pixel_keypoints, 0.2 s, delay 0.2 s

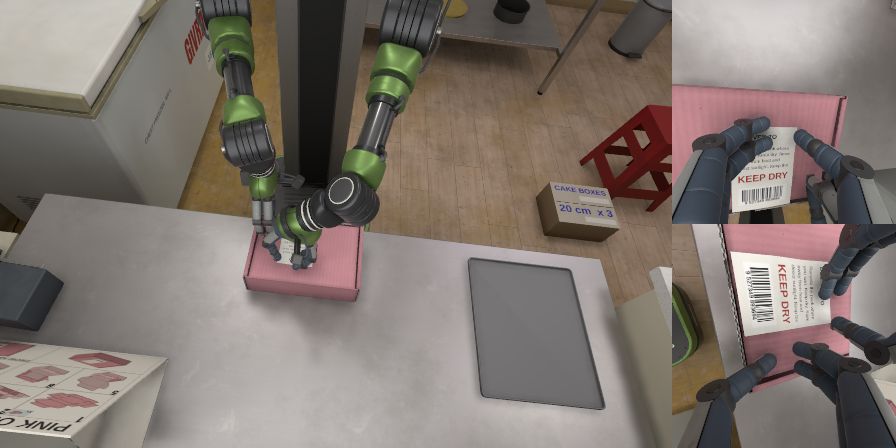R -149 1 862, 0 82 57, -5 57 -82, 17, tips 0 -17 145, 12 18 146, -12 18 146. L -104 71 823, -29 58 76, -95 -24 -18, 24, tips 0 19 145, 12 -23 148, -12 -19 146. Base. Camera 1624, 8 -51 -85

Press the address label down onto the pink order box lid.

R427432510435493516430514501t500484504i500500500m500500500 L464505502439549501462557502t500500500i500505499m500484504 B500500500
